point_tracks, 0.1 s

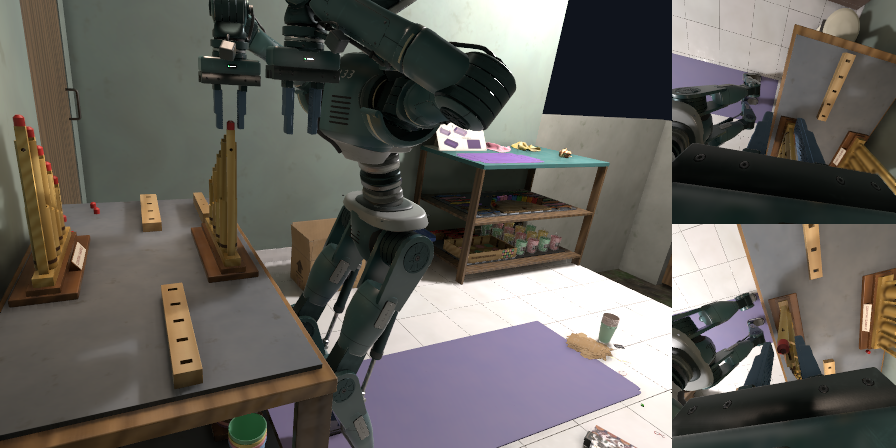R -212 -203 863, -7 94 34, -91 7 -41, 31. L -60 -163 723, -7 94 34, -90 8 -42, 31. Base. Camera 456, 8 -94 -33
0: (228.6, 57.5, 0.823)
1: (241.8, 121.9, 0.874)
2: (216.1, 121.3, 0.853)
10: (302.9, 48.7, 0.683)
11: (284.9, 125.4, 0.712)
12: (313.7, 125.8, 0.734)
base: (0.000, 0.000, 0.000)

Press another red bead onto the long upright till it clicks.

0: (228.6, 50.8, 0.819)
1: (241.8, 115.8, 0.870)
2: (216.0, 115.1, 0.849)
